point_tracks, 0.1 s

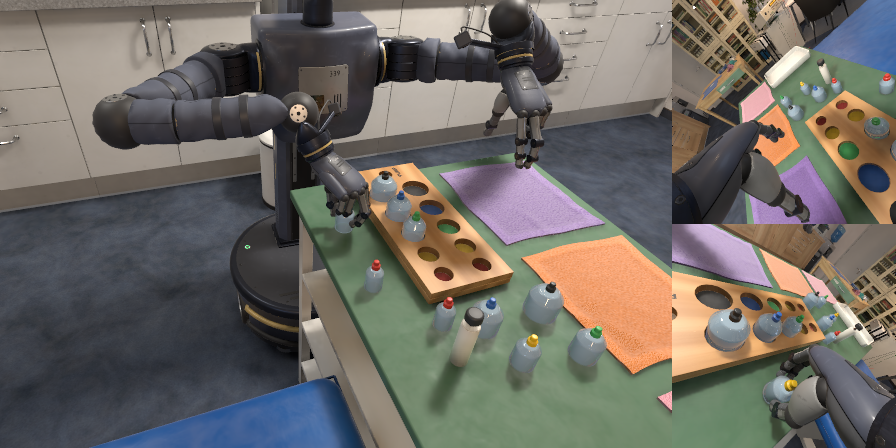R 18 -17 920, -6 78 63, 86 36 -36, 31, tips 15 23 124, 24 68 125, 6 69 125, -10 40 59, -21 40 53. L 316 -146 862, -5 78 63, -30 -61 73, 96, tips 15 12 123, 23 -106 124, 6 -106 125, -10 -40 66, -21 -39 60. Base. Camera 600, 5 -78 -63
0: (349.0, 162.4, 0.845)
1: (333.3, 209.8, 0.929)
2: (355.5, 218.8, 0.910)
3: (0.015, 0.023, 0.124)
4: (0.024, 0.068, 0.125)
5: (0.006, 0.069, 0.125)
6: (-0.010, 0.040, 0.059)
7: (-0.021, 0.040, 0.053)
10: (524.5, 82.2, 0.786)
11: (487.5, 129.9, 0.904)
12: (523.0, 160.4, 0.820)
13: (0.015, 0.012, 0.123)
14: (0.023, -0.106, 0.124)
15: (0.006, -0.106, 0.125)
16: (-0.010, -0.040, 0.066)
17: (-0.021, -0.039, 0.060)
base: (0.000, 0.000, 0.000)

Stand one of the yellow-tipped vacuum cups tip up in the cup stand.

0: (349.9, 152.9, 0.832)
1: (337.0, 203.1, 0.914)
2: (353.1, 209.5, 0.900)
3: (0.016, 0.036, 0.121)
4: (0.023, 0.061, 0.124)
5: (0.006, 0.062, 0.123)
6: (-0.010, 0.040, 0.058)
7: (-0.021, 0.040, 0.052)
10: (524.4, 82.0, 0.787)
11: (487.5, 129.8, 0.904)
12: (523.0, 160.2, 0.820)
17: (-0.021, -0.039, 0.059)
